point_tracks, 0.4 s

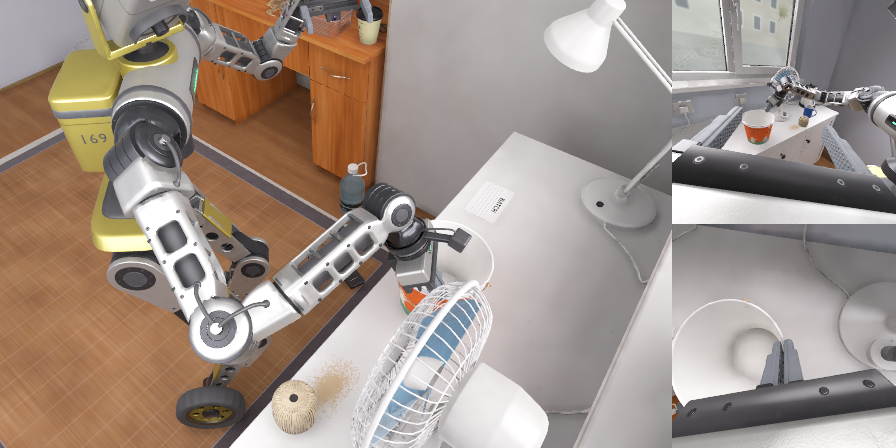R 176 113 851, 48 66 58, -20 72 -66, 3. L 7 -404 998, 18 77 -61, -98 20 -4, 110. Camera 858, 0 -67 -74
0: (411.2, 244.8, 0.781)
1: (438.9, 284.1, 0.859)
2: (438.1, 295.2, 0.843)
10: (327.8, -9.4, 1.071)
11: (306.4, 26.0, 0.995)
12: (370.2, 14.1, 1.001)

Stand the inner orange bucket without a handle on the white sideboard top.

0: (411.3, 245.9, 0.772)
1: (440.1, 282.8, 0.852)
2: (439.3, 292.8, 0.840)
10: (327.8, -9.4, 1.071)
11: (306.4, 26.0, 0.995)
12: (370.3, 14.2, 1.001)
